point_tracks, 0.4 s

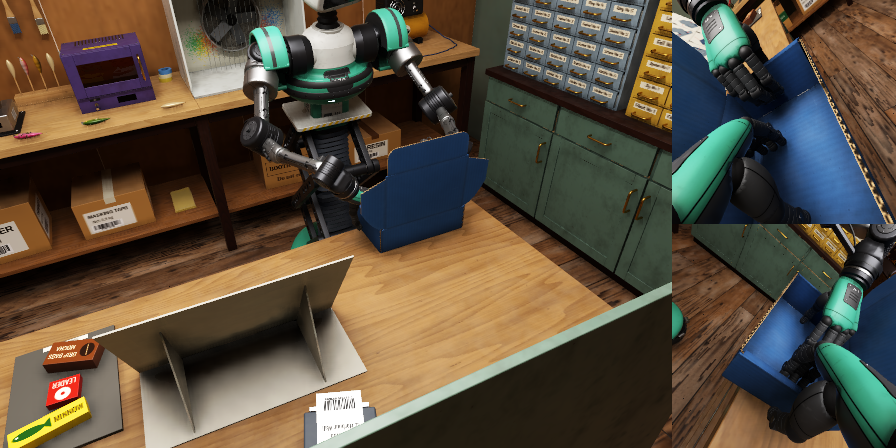R 84 -1 1273, 5 81 59, 92 -27 28, 35, tips 15 25 123, 21 73 125, 4 76 124, -12 78 121, -28 72 109. L 233 -15 1318, 6 82 56, 82 -36 44, 83, tips 15 4 124, 21 -94 126, 4 -94 125, -13 -97 122, -27 -96 107. Base. Camera 1584, -6 -81 -58
0: (365.6, 184.3, 1.202)
1: (357.0, 225.5, 1.265)
2: (375.5, 219.9, 1.280)
3: (0.015, 0.025, 0.123)
4: (0.021, 0.073, 0.125)
5: (0.004, 0.076, 0.124)
6: (-0.012, 0.078, 0.121)
7: (-0.028, 0.072, 0.109)
10: (420.9, 179.6, 1.251)
11: (432.7, 211.0, 1.341)
12: (404.9, 224.2, 1.295)
13: (0.015, 0.004, 0.124)
14: (0.021, -0.094, 0.126)
15: (0.004, -0.094, 0.125)
16: (-0.013, -0.097, 0.122)
17: (-0.027, -0.096, 0.107)
base: (0.000, 0.000, 0.000)

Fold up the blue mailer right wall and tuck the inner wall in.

0: (365.9, 187.0, 1.200)
1: (358.6, 227.6, 1.264)
2: (374.2, 222.9, 1.278)
3: (0.015, 0.030, 0.122)
4: (0.020, 0.066, 0.124)
5: (0.004, 0.072, 0.124)
7: (-0.028, 0.070, 0.109)
10: (421.0, 185.5, 1.261)
11: (432.6, 215.9, 1.352)
12: (405.5, 229.3, 1.308)
13: (0.015, 0.001, 0.125)
14: (0.021, -0.095, 0.126)
15: (0.004, -0.095, 0.125)
17: (-0.028, -0.096, 0.106)
